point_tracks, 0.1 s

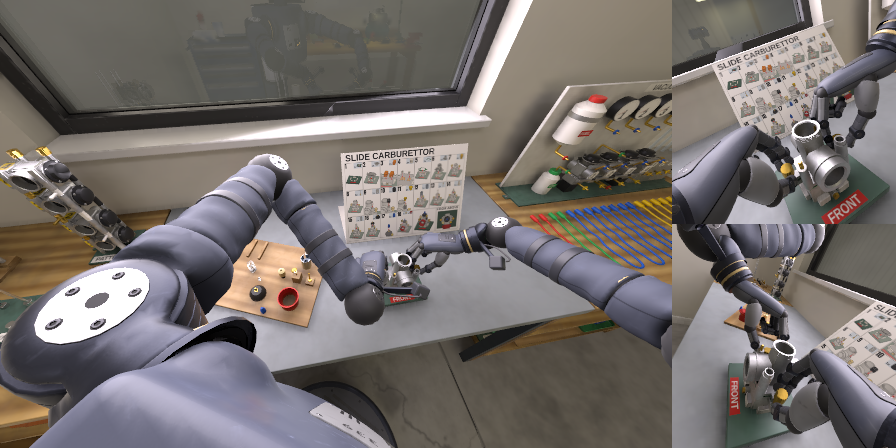R 226 122 630, -32 74 59, -88 -46 9, 14, tips 14 29 124, 24 57 126, 6 58 126, -10 40 66, -21 39 59. L 129 135 617, 34 43 84, 2 88 -47, 12, tips 17 -33 124, 24 -61 125, 6 -59 125, -10 -40 64, -21 -39 58. Base. Head 32 48. Camera 631, 0 -67 -74
0: (441.2, 236.6, 0.559)
1: (420.9, 269.4, 0.628)
2: (410.0, 263.7, 0.631)
3: (0.014, 0.029, 0.124)
4: (0.024, 0.057, 0.126)
5: (0.006, 0.058, 0.126)
6: (-0.010, 0.040, 0.066)
7: (-0.021, 0.039, 0.059)
10: (373.5, 259.1, 0.517)
11: (382.6, 277.9, 0.610)
12: (381.2, 266.6, 0.624)
13: (0.017, -0.033, 0.124)
14: (0.024, -0.061, 0.125)
15: (0.006, -0.059, 0.125)
16: (-0.010, -0.040, 0.064)
17: (-0.021, -0.039, 0.058)
base: (0.000, 0.000, 0.000)
head: (0.566, 0.838)

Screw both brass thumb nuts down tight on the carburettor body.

0: (445.1, 240.8, 0.549)
1: (418.8, 269.2, 0.626)
2: (413.0, 264.2, 0.631)
3: (0.017, 0.055, 0.115)
4: (0.021, 0.044, 0.121)
5: (0.005, 0.047, 0.120)
6: (-0.010, 0.040, 0.063)
7: (-0.020, 0.039, 0.056)
10: (370.0, 253.9, 0.525)
11: (381.3, 275.4, 0.612)
12: (382.5, 268.5, 0.621)
13: (0.017, -0.054, 0.116)
14: (0.022, -0.050, 0.121)
15: (0.006, -0.051, 0.121)
16: (-0.010, -0.040, 0.061)
17: (-0.020, -0.039, 0.056)
